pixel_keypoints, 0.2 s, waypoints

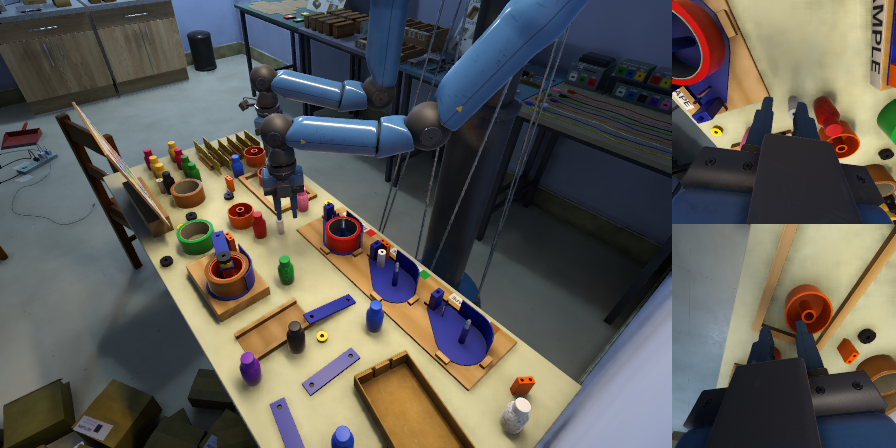R -196 -227 1181, 0 76 65, -31 62 -72, 29. L -125 -30 963, 1 76 65, -99 10 -11, 28. Base. Camera 694, 0 -75 -66

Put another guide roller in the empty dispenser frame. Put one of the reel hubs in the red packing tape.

R414324552424372547414381551 L437419528433479526451477526 B501500500
